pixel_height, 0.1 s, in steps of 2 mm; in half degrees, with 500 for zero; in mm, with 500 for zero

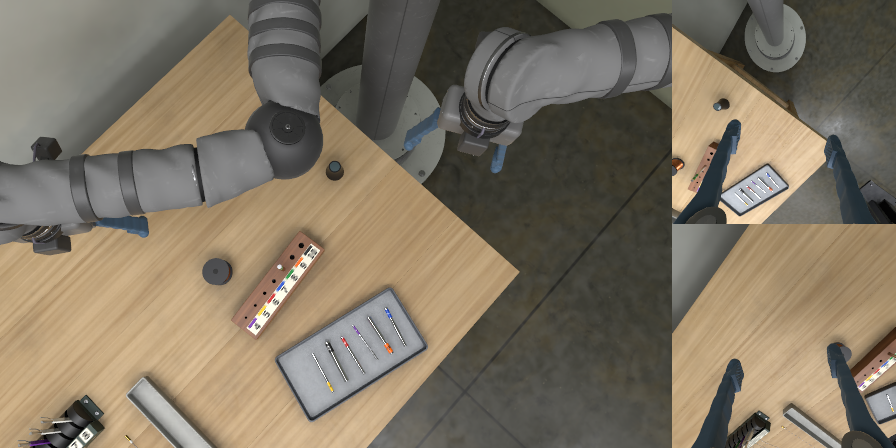R -379 763 110, 0 100 0, 98 0 17, 124. L 186 722 237, 0 100 0, 96 0 -26, 124. Camera 1785, 0 99 16, 100 0 0

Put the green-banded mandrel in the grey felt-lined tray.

R098233511500500500486
